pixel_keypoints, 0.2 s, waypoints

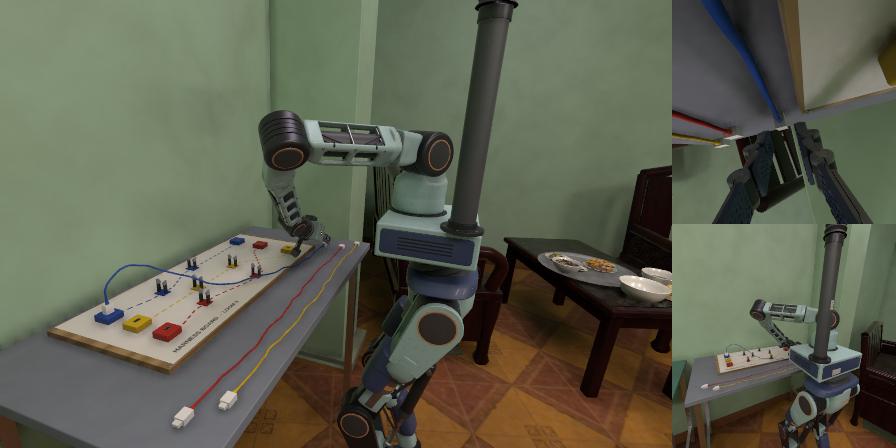R -50 55 1254, 27 22 94, -94 -13 30, 28. Base. Camera 456, 4 -96 -29

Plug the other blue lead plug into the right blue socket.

R474515506492526505480523505 B499500500
